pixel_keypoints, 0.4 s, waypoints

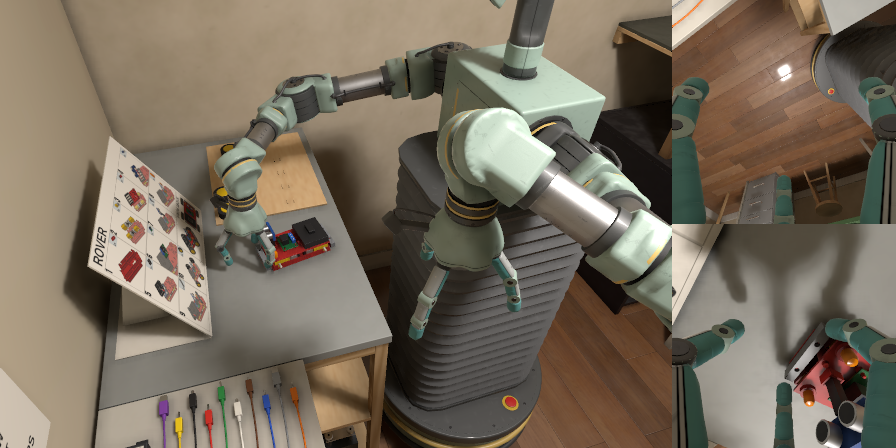R -201 69 1110, -2 76 65, 90 -28 34, 86, tips 0 -50 147, 45 26 147, -45 26 147. L 160 96 655, 2 74 67, -29 -64 72, 142, tips 0 82 147, 71 -41 147, -71 -41 147. Base. Camera 825, -2 -74 -67

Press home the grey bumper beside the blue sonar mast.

R402488499399554511433532496t500508500i493496500m507496500 L628507500589542500643672500 B500500500
